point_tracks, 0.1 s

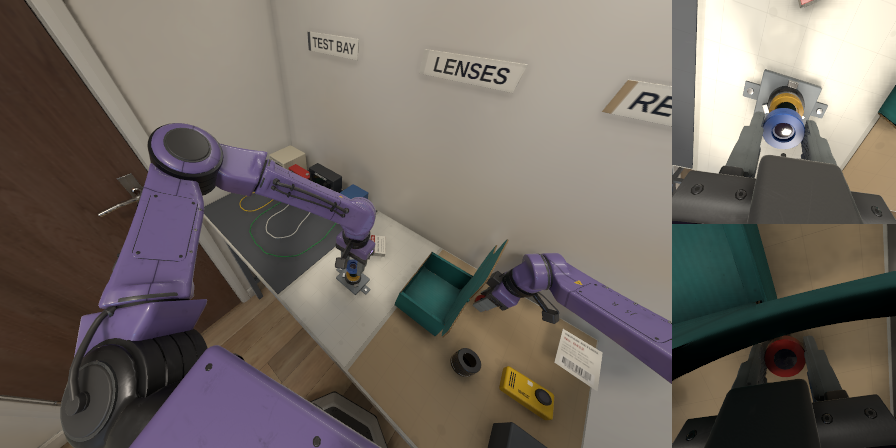R 435 226 660, -11 58 80, 74 -49 46, 43. L 51 123 666, 0 68 73, 80 44 -41, 43. Base. Camera 656, 0 -68 -73
0: (513.2, 284.9, 0.563)
1: (477.8, 306.6, 0.646)
2: (487.1, 292.8, 0.674)
10: (354.7, 239.1, 0.578)
11: (361.1, 270.0, 0.653)
12: (343.6, 259.1, 0.679)
base: (0.000, 0.000, 0.000)

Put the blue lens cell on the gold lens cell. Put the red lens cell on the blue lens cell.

0: (513.2, 284.9, 0.563)
1: (478.8, 305.2, 0.648)
2: (486.3, 294.1, 0.671)
10: (354.7, 243.7, 0.592)
11: (359.2, 272.3, 0.669)
12: (345.5, 263.7, 0.690)
